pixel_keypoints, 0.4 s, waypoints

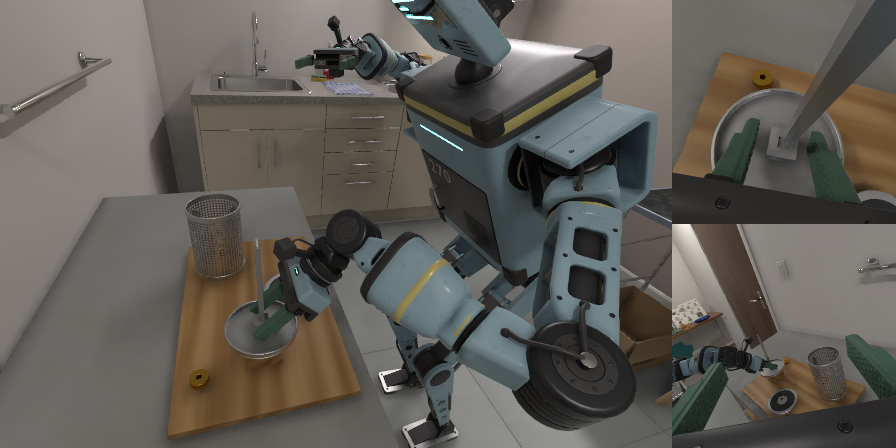R -39 -395 852, -40 51 -76, -91 -19 36, 110. L -124 157 565, -73 66 16, -29 -52 81, 46. Base. Camera 533, 7 -85 -52

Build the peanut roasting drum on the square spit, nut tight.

L508485482450541484457578483
